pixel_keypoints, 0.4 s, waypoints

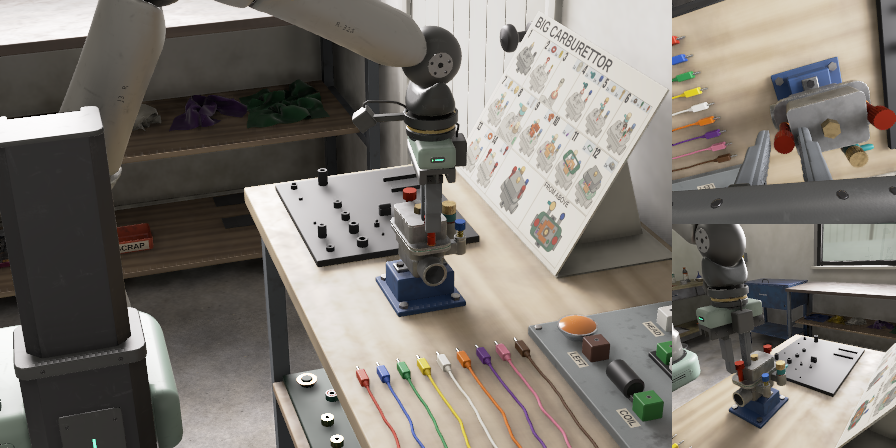R 127 -9 1501, 4 90 44, -8 -43 90, 27. Camera 1649, -3 -90 -44

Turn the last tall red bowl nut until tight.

R594364500590496506599483494
